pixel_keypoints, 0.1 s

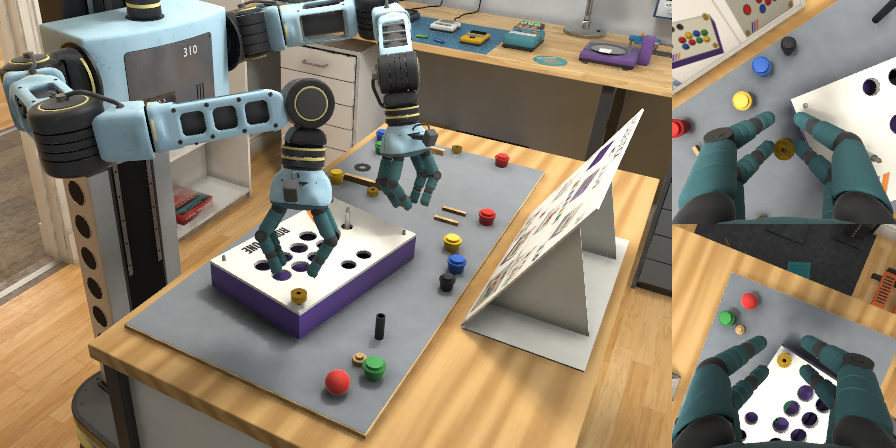R -55 53 933, -7 98 20, -99 -9 9, 35, tips 19 -25 131, 19 26 131, -19 26 131, -19 -25 131. L 132 -45 1183, 12 97 23, -89 21 -41, 19, tips 18 18 131, 19 -17 131, -19 -18 132, -19 19 132. Base. Camera 679, 3 -86 -52

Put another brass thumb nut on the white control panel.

R465429500477558500442553500t500500500i500500500m500500500r500500500 L567369461564476460585469463t500500500i500500500m500505498r500495498 B500500500
